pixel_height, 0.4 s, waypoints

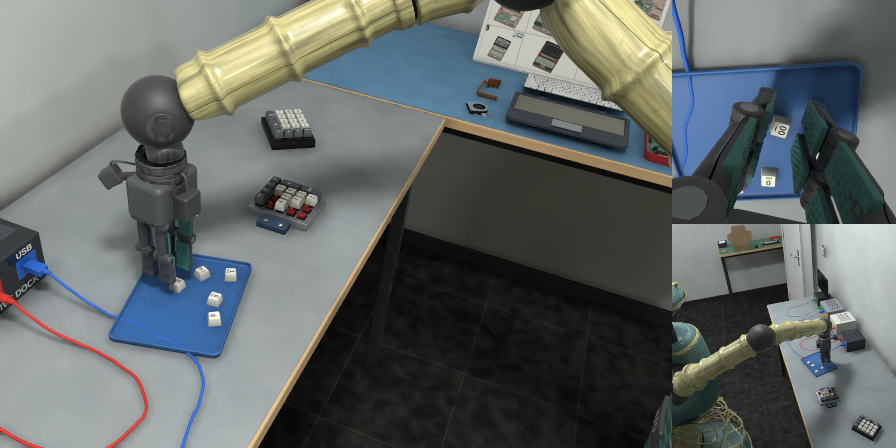R -175 621 721, 0 100 -1, 46 1 89, 25. Camera 670, 6 60 80, 100 -10 0

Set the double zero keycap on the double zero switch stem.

R167268031500500500495
